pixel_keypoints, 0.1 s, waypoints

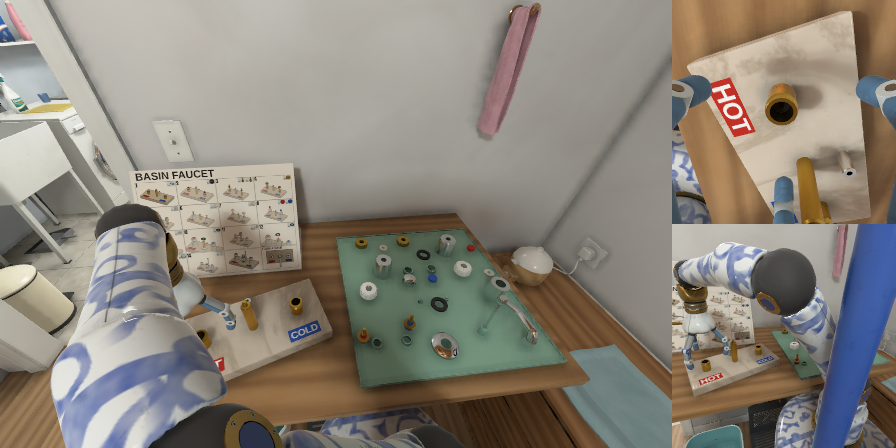R -278 205 504, -1 78 63, 39 -57 72, 115, tips 0 -66 147, 57 33 147, -57 33 147. Base. Camera 570, 0 -78 -62

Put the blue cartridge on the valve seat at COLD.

R331586471328689482379607470t500502500i492496500m508496500 B500500500
